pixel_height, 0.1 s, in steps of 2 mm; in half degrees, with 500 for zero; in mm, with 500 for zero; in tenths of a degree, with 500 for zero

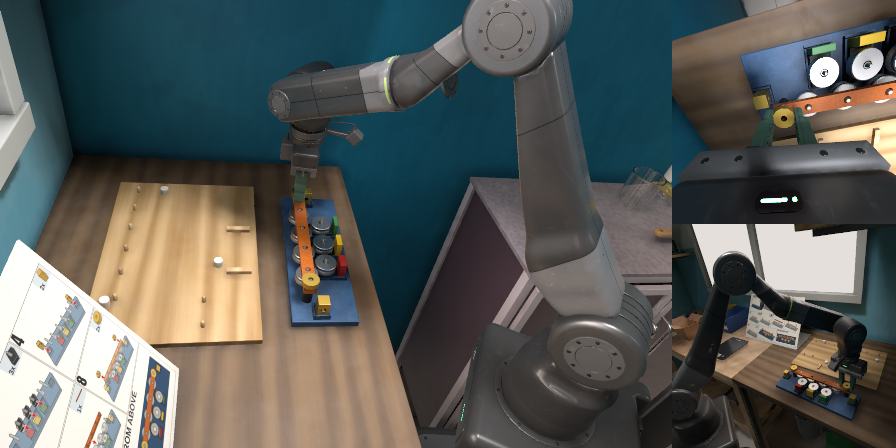R 25 585 779, 0 100 0, 2 0 -100, 27. Base. Camera 1509, 11 64 76, 99 -17 0

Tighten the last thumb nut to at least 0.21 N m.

R298190462500554500473 B500500500
